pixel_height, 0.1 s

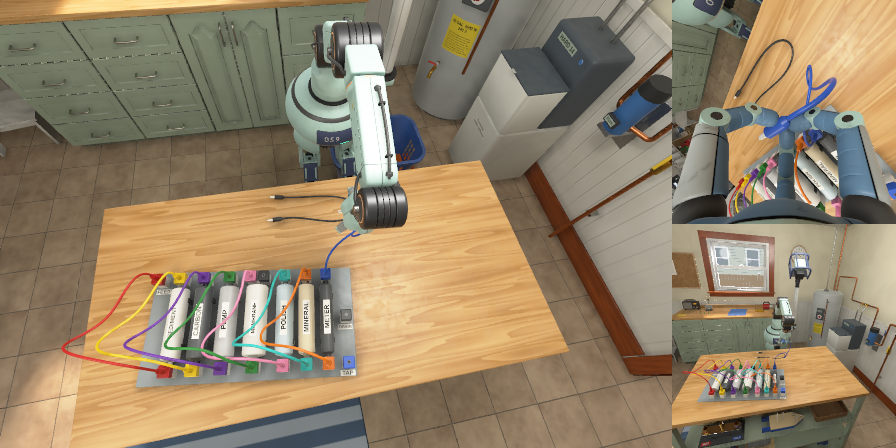R 73 699 370, -10 90 42, 20 43 -88, 9, tips 0 -15 133, 8 9 130, -7 8 130. Base. Camera 937, 4 90 44, 100 -4 0

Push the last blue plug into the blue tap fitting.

R359223245476515492491t500515490i488489489m511490489 B500500500
